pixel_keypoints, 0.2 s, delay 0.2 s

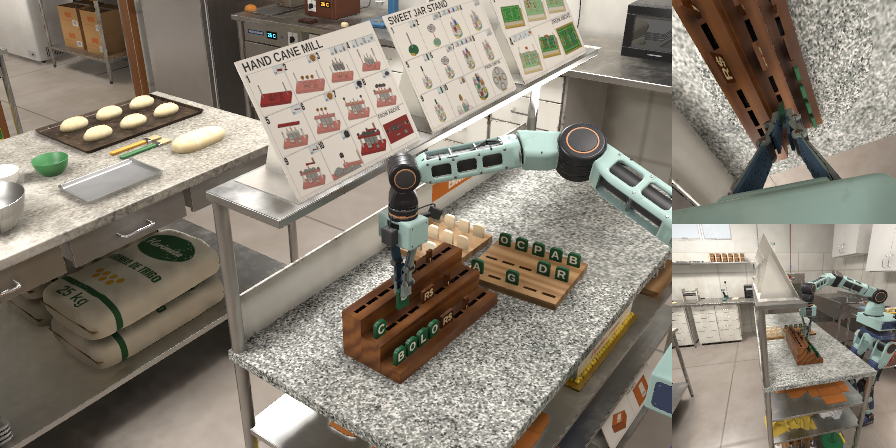R 150 141 1573, 4 88 47, 66 33 -68, 8. Base. Camera 1046, -4 -88 -48

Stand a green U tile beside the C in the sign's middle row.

R553543494550609492557613496 B500500500
